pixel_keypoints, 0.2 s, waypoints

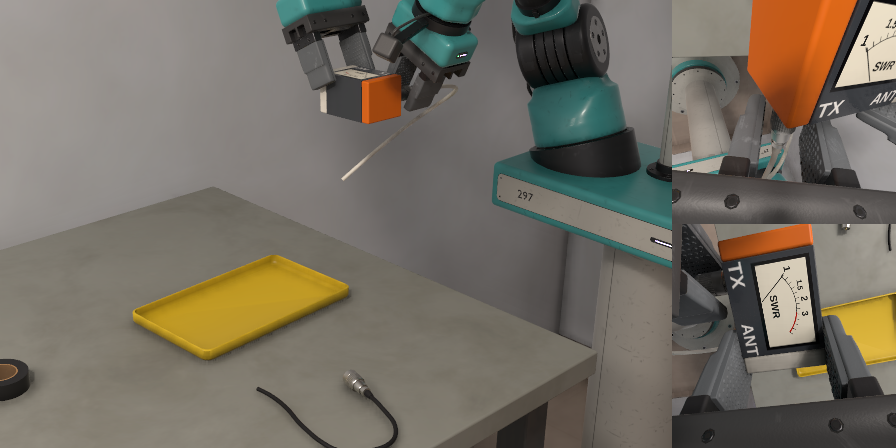R 7 -184 1343, 31 95 1, -74 24 -63, 55. L 89 -164 1350, -30 71 64, -61 -66 45, 29. Camera 659, 1 -92 -39

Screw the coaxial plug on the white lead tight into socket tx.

R450210546523299509485314515 L640244486568273492583329506
